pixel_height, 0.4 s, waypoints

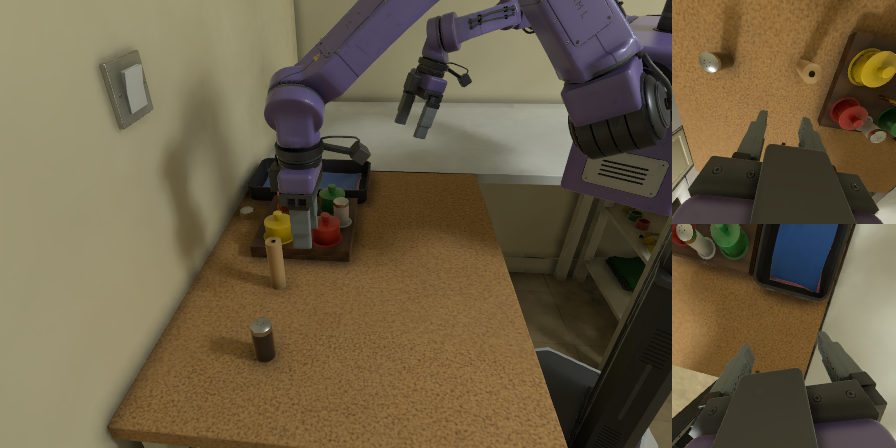R 169 369 986, -30 95 -10, -31 0 95, 92. L -59 387 575, 0 100 0, 12 0 99, 46. Base. Camera 532, -1 55 84, 100 3 0

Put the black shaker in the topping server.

R409125164 L275266135499499500500 B500500499
